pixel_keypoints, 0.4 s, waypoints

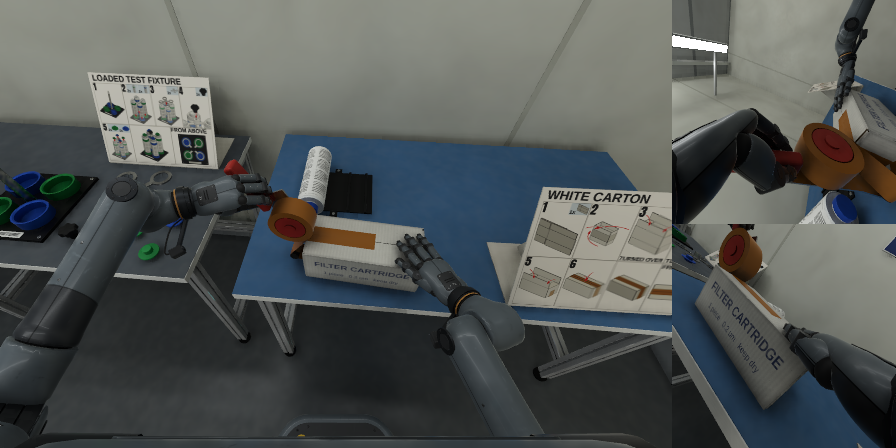R 196 138 693, -13 28 95, -31 -92 23, 28, tips 58 103 74, 33 142 97, 6 153 102, -22 144 97. L -165 -51 638, 57 -4 82, -77 33 55, 16, tips 16 -29 123, 25 -60 124, 6 -63 124, -14 -63 122. Base. Head 0 52. Camera 1467, 0 -62 -78

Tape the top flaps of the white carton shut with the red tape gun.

R601577519582600514576580512t500500500i499492508m500485514r500498502 L343430441397441445402435457t510464485i498521491m500508497r500507498 B500500499 E500501
